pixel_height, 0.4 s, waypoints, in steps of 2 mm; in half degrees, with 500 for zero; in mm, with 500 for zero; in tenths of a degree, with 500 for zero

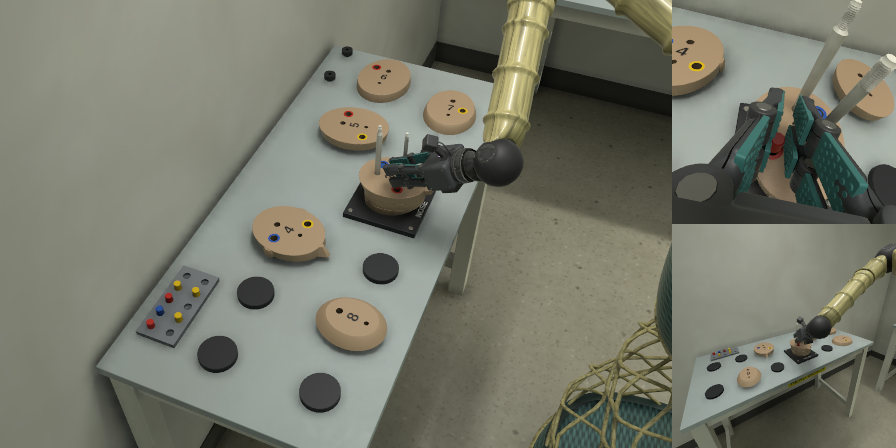R 128 1005 1083, -71 53 46, 54 0 84, 12. Base. Camera 1932, 0 73 68, 100 0 0

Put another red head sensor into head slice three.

R396175459500498500488 B500500500
